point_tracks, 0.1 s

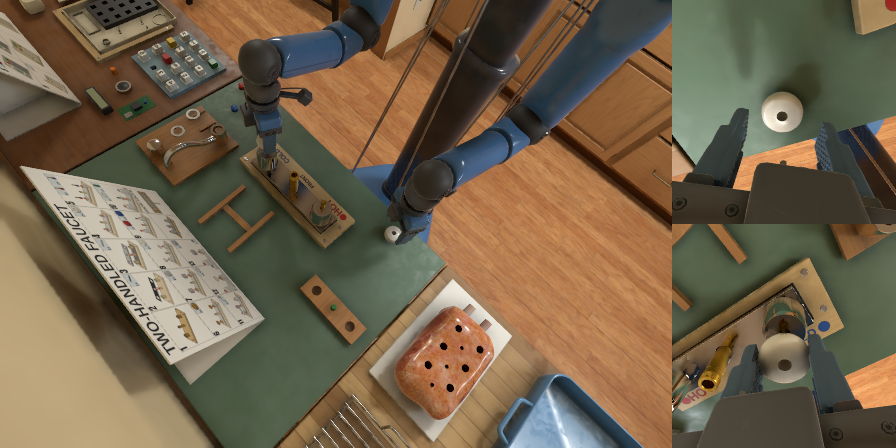R -165 -199 830, -13 40 91, -38 -87 32, 43. L 150 7 861, -13 40 91, -24 -90 36, 63. Base. Camera 1702, 13 -40 -91
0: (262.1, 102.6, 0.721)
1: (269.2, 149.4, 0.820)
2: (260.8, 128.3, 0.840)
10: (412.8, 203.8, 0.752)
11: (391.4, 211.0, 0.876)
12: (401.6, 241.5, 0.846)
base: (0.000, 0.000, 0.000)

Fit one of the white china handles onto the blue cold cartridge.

0: (262.1, 103.4, 0.724)
1: (268.4, 148.1, 0.824)
2: (261.4, 130.7, 0.841)
